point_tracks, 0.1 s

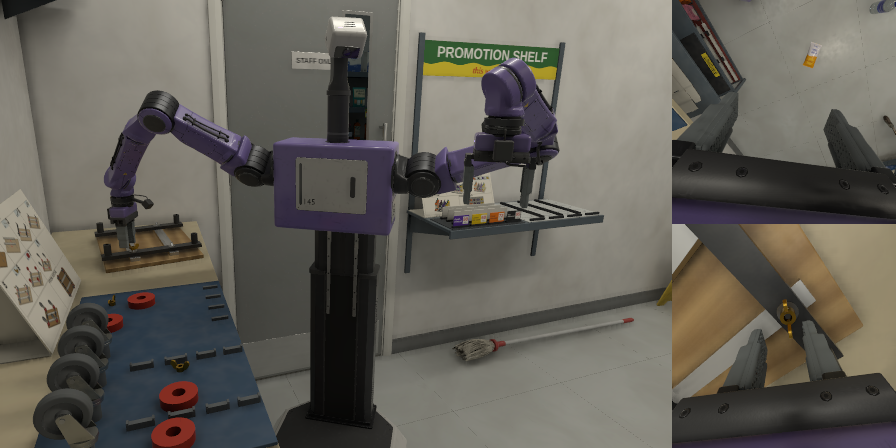R -675 58 1512, -1 96 28, 0 28 -96, 41. L 304 -48 893, -2 96 27, 98 8 -20, 94. Base. Camera 550, 2 -96 -27
0: (122.2, 204.9, 1.479)
1: (130.3, 238.0, 1.541)
2: (122.3, 243.9, 1.483)
10: (501.3, 134.4, 0.861)
11: (525.6, 199.9, 0.882)
12: (463.3, 196.1, 0.905)
base: (0.000, 0.000, 0.000)

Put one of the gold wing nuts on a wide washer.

0: (123.0, 203.0, 1.503)
1: (130.8, 235.7, 1.565)
2: (123.0, 241.4, 1.507)
10: (500.9, 134.3, 0.861)
11: (525.3, 199.8, 0.882)
12: (463.0, 196.0, 0.905)
